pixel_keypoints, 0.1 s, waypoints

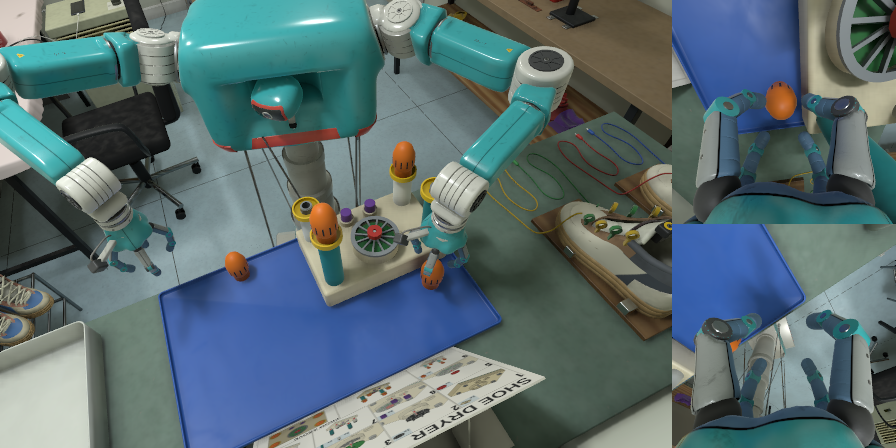R -376 67 832, 10 60 79, -54 -64 55, 66, tips 0 -40 123, 40 0 123, 0 40 123, -39 0 123. L 200 64 831, 2 56 83, -89 -38 27, 54, tips 0 34 123, 34 0 123, 0 -34 124, -34 0 123. Base. Camera 1631, -9 -60 -80

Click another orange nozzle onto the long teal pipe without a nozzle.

R284494499322572497308525501t500500500i499500500m500500500r500500500 L608506521581544517613564519t500499500i498500500m500501500r501500500 B500500501
